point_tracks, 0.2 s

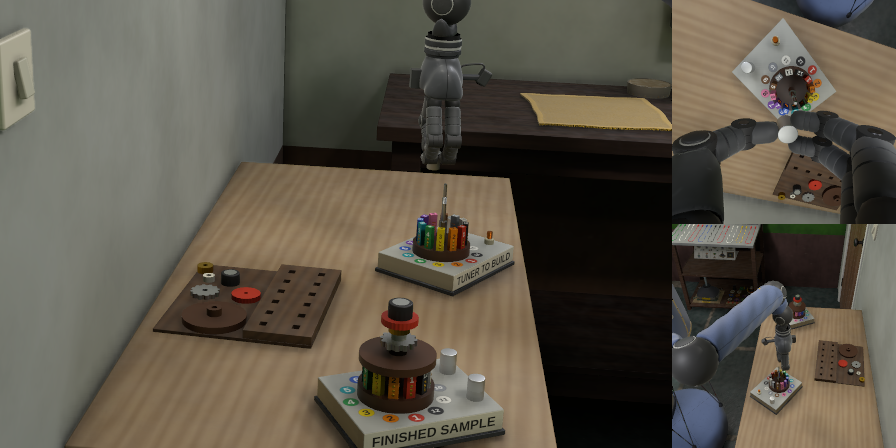R 164 -108 1875, -5 94 33, 11 34 -94, 10, tips 0 -17 158, 15 16 160, -15 16 160. Base. Camera 718, 4 -94 -33
0: (438.5, 88.3, 1.835)
1: (431.0, 156.1, 1.889)
2: (434.4, 161.2, 1.861)
3: (0.000, -0.017, 0.158)
4: (0.015, 0.016, 0.160)
5: (-0.015, 0.016, 0.160)
base: (0.000, 0.000, 0.000)

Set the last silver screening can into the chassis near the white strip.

0: (470.2, 93.2, 1.861)
1: (463.1, 161.0, 1.910)
2: (465.8, 164.3, 1.891)
3: (0.000, -0.006, 0.152)
4: (0.015, 0.006, 0.155)
5: (-0.015, 0.006, 0.155)
